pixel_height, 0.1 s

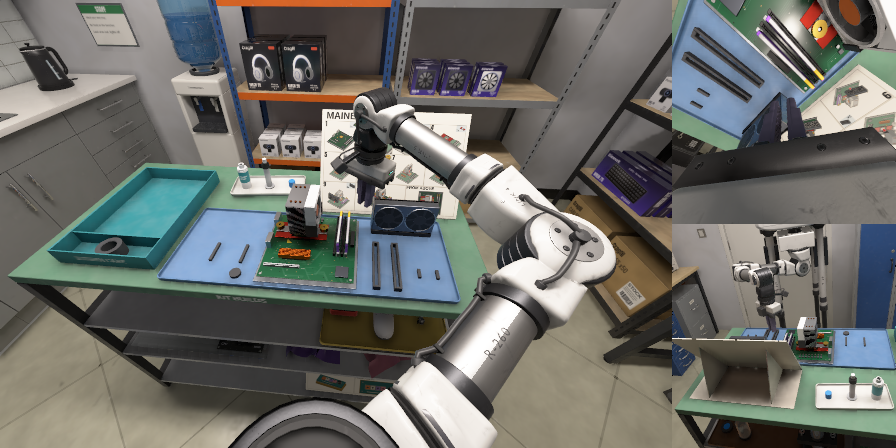R 71 400 519, -1 100 5, -77 -4 64, 10. Base. Head -11 43. Camera 538, 0 68 73, 100 0 0

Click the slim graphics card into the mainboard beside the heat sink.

R378191156499546501535 B500500500
